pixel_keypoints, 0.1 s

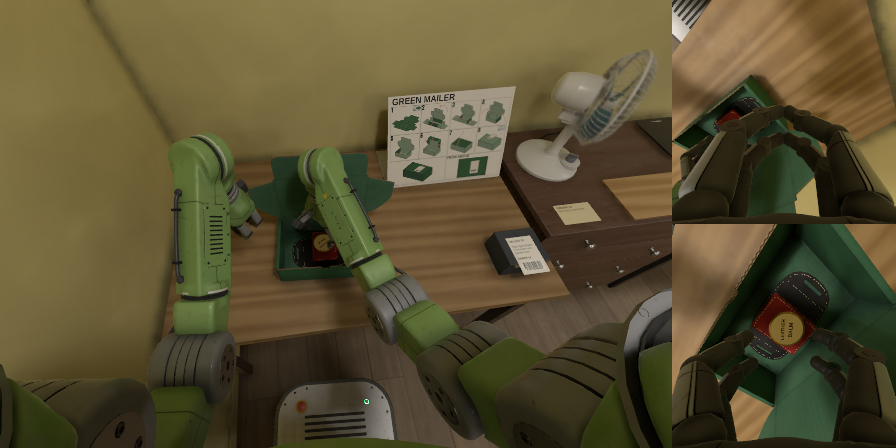R -32 20 813, -1 54 84, -71 -60 38, 65, tips 19 -41 146, 18 40 146, -18 40 147, -18 -40 147. L -216 4 695, -2 41 91, -84 -50 21, 0, tips 18 5 146, 18 -6 147, -18 -5 147, -18 6 147. Base. Camera 817, 0 -55 -84

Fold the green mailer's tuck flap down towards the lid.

R492465478505519482479492479t500501500i500501500m500501500r500499500 L400445472413478480419485479t500497498i500506498m500506498r500494498 B500500500
